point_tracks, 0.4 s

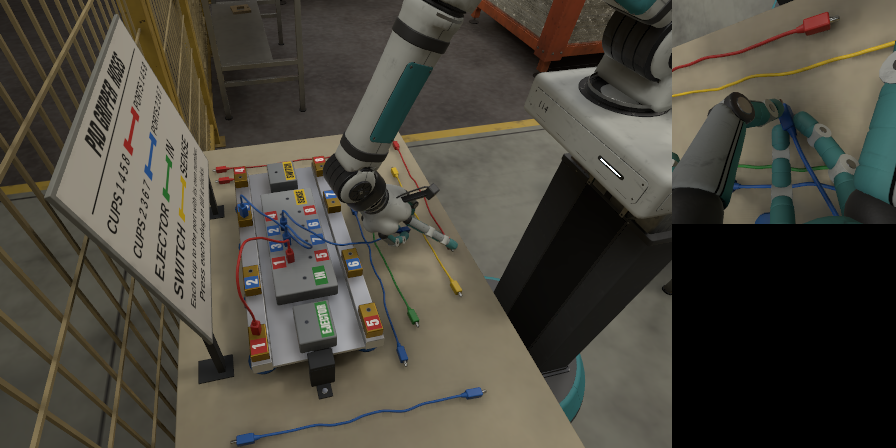R 143 6 860, 48 33 81, -67 74 9, 15, tips 0 -14 146, 112 -37 129, 12 11 148, -12 11 148, -113 -37 129. Base. Camera 668, 1 -69 -73
0: (380.0, 204.9, 0.763)
1: (407.9, 219.6, 0.859)
2: (396.5, 231.9, 0.862)
3: (0.000, -0.014, 0.146)
4: (0.112, -0.037, 0.129)
5: (0.012, 0.011, 0.148)
6: (-0.012, 0.011, 0.148)
7: (-0.113, -0.037, 0.129)
base: (0.000, 0.000, 0.000)

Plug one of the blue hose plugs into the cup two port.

0: (381.6, 192.9, 0.741)
1: (407.6, 212.0, 0.837)
2: (401.0, 219.2, 0.839)
3: (0.000, -0.015, 0.147)
4: (0.112, -0.037, 0.130)
5: (0.002, 0.009, 0.144)
6: (-0.002, 0.009, 0.144)
7: (-0.113, -0.036, 0.129)
